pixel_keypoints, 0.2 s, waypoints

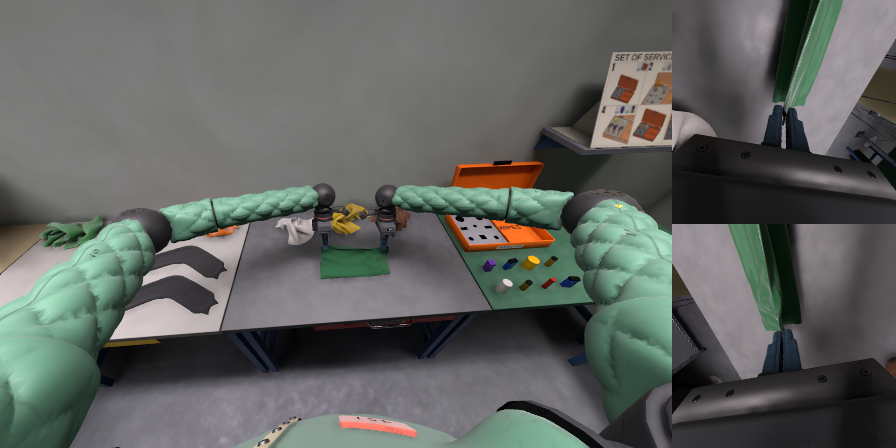R 188 88 891, 2 88 48, -8 -47 88, 2. L -41 85 880, 2 88 47, 8 47 -88, 7. Base. Head -5 44. Camera 1581, 0 -71 -70

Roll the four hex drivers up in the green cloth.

R547490521546532521545530509 L487489522489532521488529510 B500500500
